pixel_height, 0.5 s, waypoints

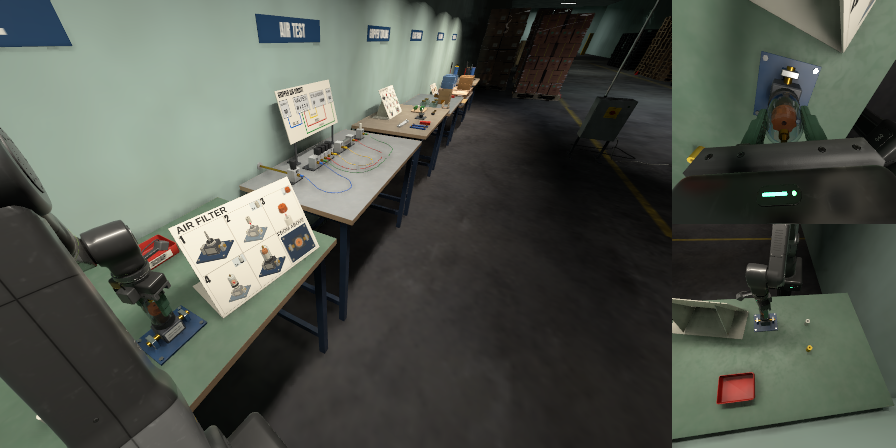R -462 565 410, 0 100 0, 98 0 -18, 46. Base. Camera 677, 0 58 81, 100 0 0

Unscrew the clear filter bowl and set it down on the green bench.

R155307116500410500490 B500500500
